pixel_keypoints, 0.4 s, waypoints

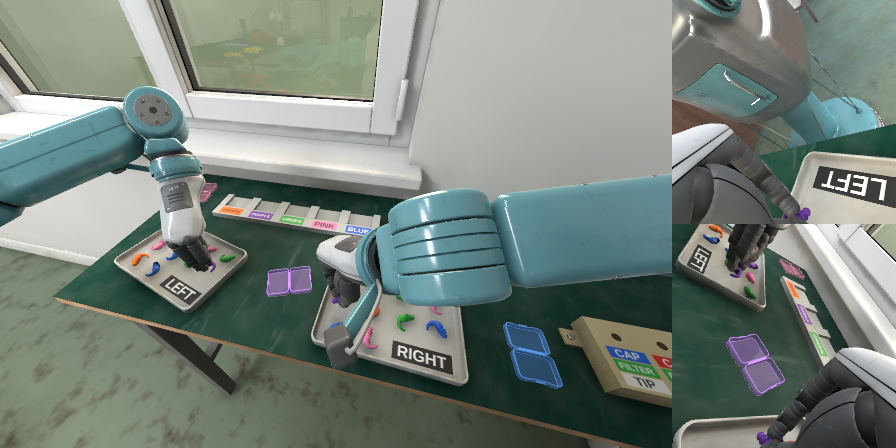R 6 106 354, 0 74 68, -52 -58 63, 0, tips 15 37 124, 16 56 125, 6 44 66. L -224 62 399, 0 74 68, -42 -61 67, 0, tips 15 -37 124, 16 -57 125, 6 -44 69. Base. Camera 358, 0 -74 -68

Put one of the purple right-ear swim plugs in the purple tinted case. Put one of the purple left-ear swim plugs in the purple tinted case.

R458482472469583477466567482t501506498i501494498m500500499 L346459467378541473380553474t501494498i501504499m500500497
